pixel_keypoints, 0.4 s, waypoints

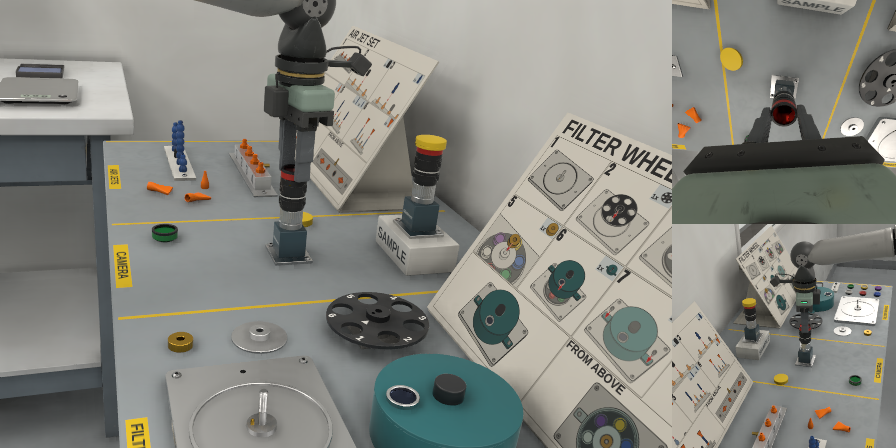R -58 -79 940, -9 92 39, 50 38 -78, 37. Camera 1292, 9 -92 -39

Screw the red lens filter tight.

R464288500447404506470427494
